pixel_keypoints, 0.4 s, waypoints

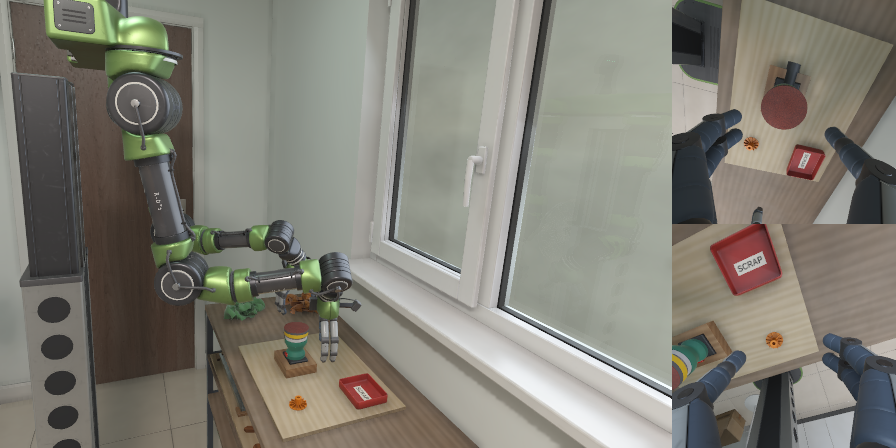R -28 316 1119, -6 97 21, 17 22 -96, 84, tips 0 -51 145, 12 50 147, -12 50 147. L -118 250 1328, -6 98 21, 81 -7 58, 91, tips 0 55 145, 12 -54 146, -12 -54 146. Base. Camera 1526, 6 -97 -22

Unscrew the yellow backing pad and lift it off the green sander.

R491616500485668497491694503t500500500i500500500m500500500 L462597512474648504445654520t500496500i500504500m500504500 B500500500
